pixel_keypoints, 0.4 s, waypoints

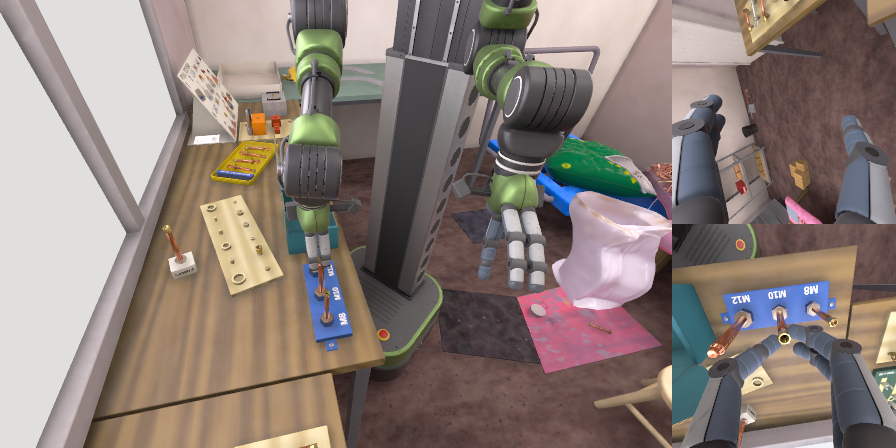R -36 65 625, 4 80 60, 18 58 -79, 9, tips 0 -12 145, 12 12 146, -12 17 146. L 236 71 448, -14 99 -7, 12 8 99, 126, tips 0 75 145, 12 -74 147, -12 -74 147. Base. Camera 601, 1 -76 -65

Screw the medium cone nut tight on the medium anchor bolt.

R485469509487541497479547519t500504498i500495498m500501500 L673449499646567500688580500 B500500500
